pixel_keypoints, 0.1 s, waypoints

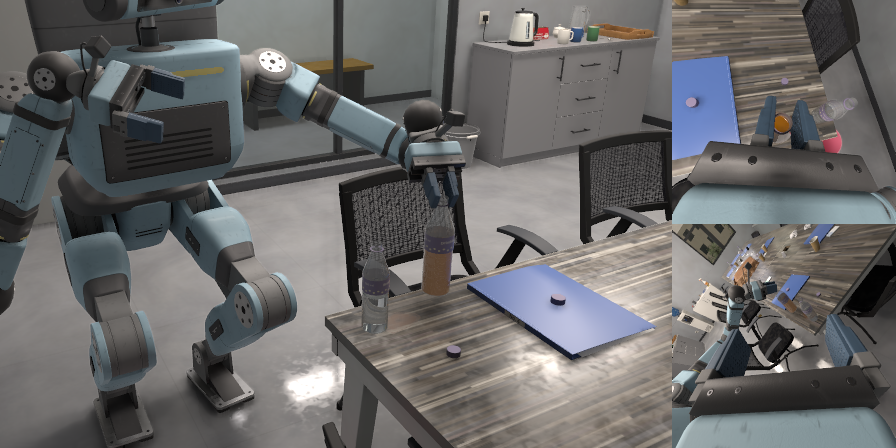R -262 -178 1033, 96 26 6, -16 75 -64, 94. L 189 -48 1179, 14 85 -51, -98 7 -16, 21. Camera 650, 0 -92 -40

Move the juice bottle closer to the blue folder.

R254294500 L607389521613468523632467522
